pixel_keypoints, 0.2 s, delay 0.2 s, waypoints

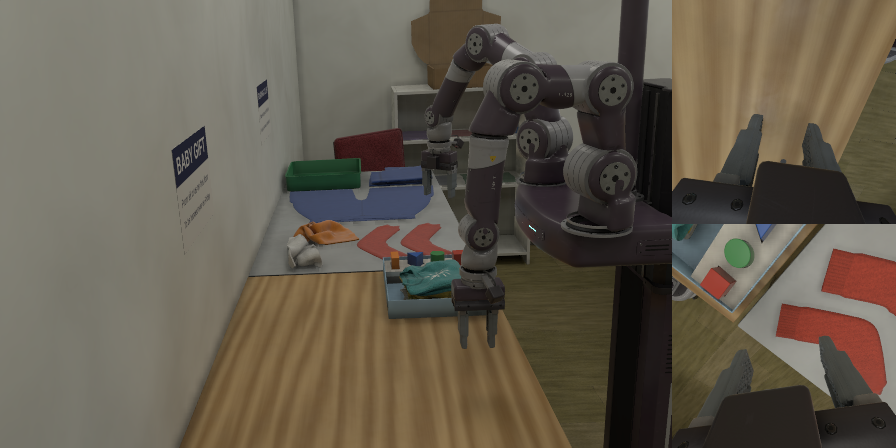R 304 -94 2008, 5 95 30, -79 -14 60, 69. L 279 229 1345, 5 96 28, 100 -4 -4, 43. Base. Camera 734, -5 -96 -29

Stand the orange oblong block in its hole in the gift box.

R602390501616453501589447501 L640587499 B500500500
